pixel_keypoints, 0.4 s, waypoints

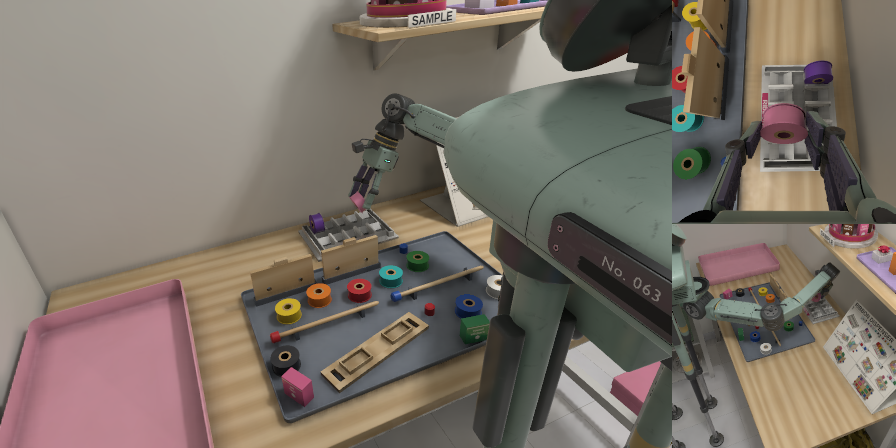R 72 -71 1172, -35 88 32, -37 -44 82, 54. Base. Camera 668, -7 -86 -51

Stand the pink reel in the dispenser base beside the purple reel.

R528406554502461534494447525 B500500500
